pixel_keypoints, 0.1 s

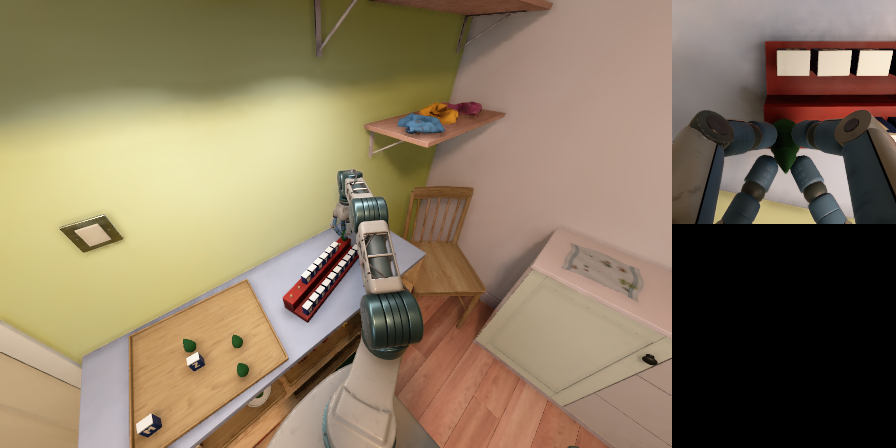R 40 34 1021, -2 79 62, -98 11 -17, 24, tips 0 -21 157, 22 0 157, 0 22 158, -21 0 158. Base. Camera 1576, 0 -78 -62

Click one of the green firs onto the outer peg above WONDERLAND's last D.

R509477500513509501502511499t500498500i501500500m500502500r498500500 B500500500
